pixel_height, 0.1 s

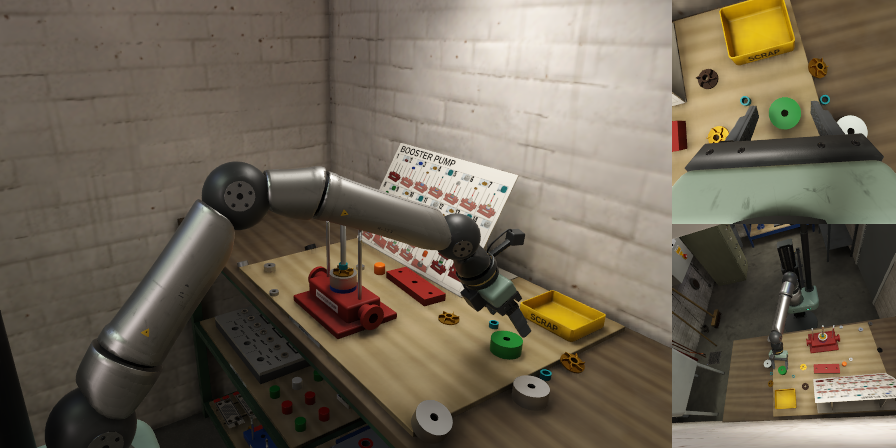R 313 512 857, 53 82 22, 37 0 -93, 76. Base. Camera 597, 0 35 94, 100 1 0

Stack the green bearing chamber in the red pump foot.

R507318082500500500500
